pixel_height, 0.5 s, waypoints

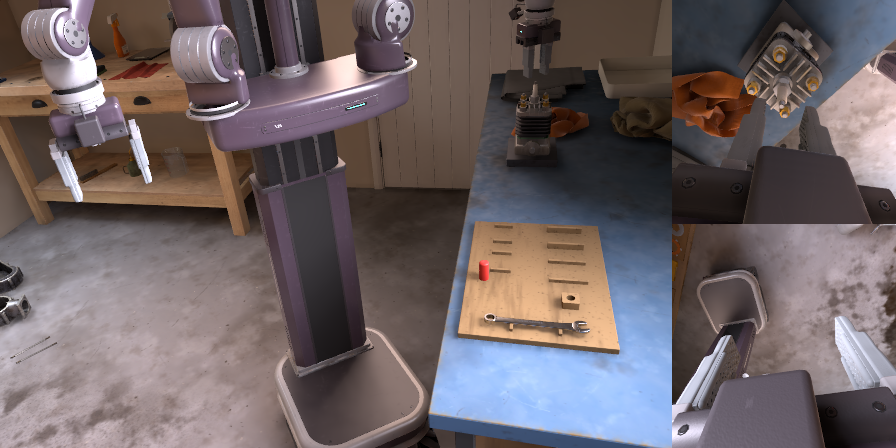R -394 340 764, 0 100 0, -93 0 -37, 94. L 462 463 1424, 0 100 1, -97 0 -23, 35. Base. Camera 706, -7 51 86, 99 13 0

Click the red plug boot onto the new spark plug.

R111182366500500500500 L525083253499500501507 B500500500
